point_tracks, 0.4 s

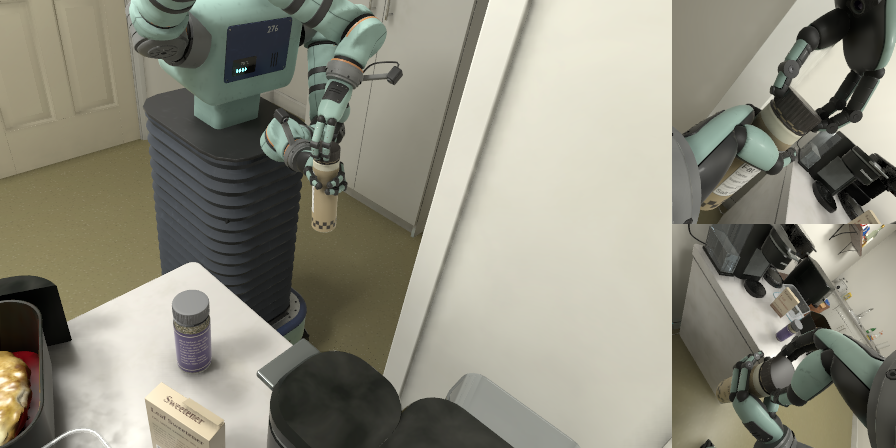R -12 -130 892, -12 80 59, -43 50 -75, 38, tips 1 13 103, 19 63 105, 5 66 105. L -21 -67 894, -5 59 -81, -99 -13 -3, 5, tips 12 -31 101, 18 -49 102, 4 -48 102. Camera 1526, 12 -80 -59
0: (336.7, 82.9, 0.821)
1: (335.4, 142.5, 0.914)
2: (320.7, 155.4, 0.870)
3: (0.001, 0.013, 0.103)
4: (0.019, 0.063, 0.105)
5: (0.005, 0.066, 0.105)
10: (327.4, 152.2, 0.991)
11: (315.8, 184.0, 0.894)
12: (329.9, 185.9, 0.894)
13: (0.012, -0.031, 0.101)
14: (0.018, -0.049, 0.102)
15: (0.004, -0.048, 0.102)

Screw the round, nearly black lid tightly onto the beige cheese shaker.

0: (336.6, 82.6, 0.819)
1: (334.1, 144.1, 0.906)
2: (321.9, 153.3, 0.874)
3: (0.020, 0.043, 0.096)
4: (0.017, 0.045, 0.101)
5: (0.004, 0.051, 0.101)
10: (326.8, 152.4, 0.988)
11: (317.6, 184.7, 0.892)
12: (329.2, 186.2, 0.892)
13: (0.016, -0.047, 0.096)
14: (0.017, -0.040, 0.099)
15: (0.004, -0.047, 0.101)
